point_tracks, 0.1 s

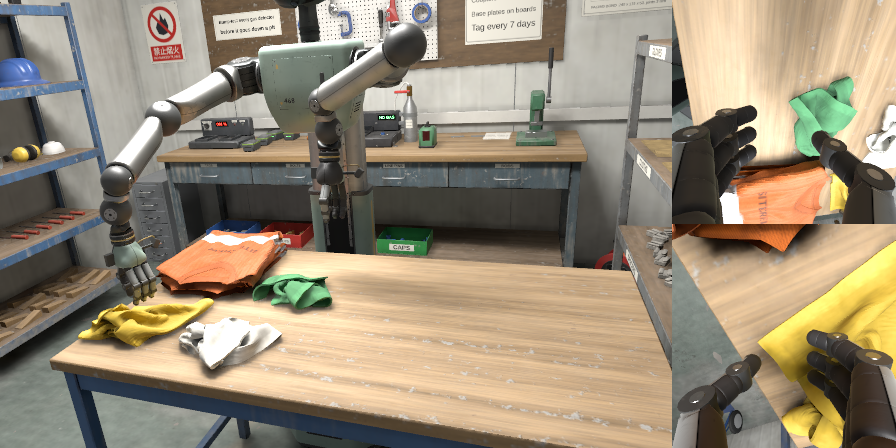R -536 185 1391, 9 94 33, 79 13 -60, 46, tips 0 -33 145, 23 31 147, 0 31 147, -23 31 147. L -15 -28 1459, 2 99 17, -31 17 -94, 56, tips 0 38 145, 23 -35 147, 0 -36 147, -23 -36 147. Base. Camera 1449, -8 -94 -33
0: (125.2, 250.8, 1.352)
1: (128.4, 289.5, 1.411)
2: (142.3, 294.6, 1.371)
3: (0.000, -0.033, 0.145)
4: (0.023, 0.031, 0.147)
5: (0.000, 0.031, 0.147)
6: (-0.023, 0.031, 0.147)
10: (328.7, 170.4, 1.439)
11: (325.3, 215.2, 1.423)
12: (333.8, 211.2, 1.495)
13: (0.000, 0.038, 0.145)
14: (0.023, -0.035, 0.147)
15: (0.000, -0.036, 0.147)
16: (-0.023, -0.036, 0.147)
base: (0.000, 0.000, 0.000)

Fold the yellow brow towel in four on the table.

0: (126.4, 255.9, 1.355)
1: (130.4, 294.2, 1.415)
2: (142.7, 300.0, 1.372)
5: (0.000, 0.032, 0.147)
6: (-0.023, 0.032, 0.147)
14: (0.023, -0.036, 0.147)
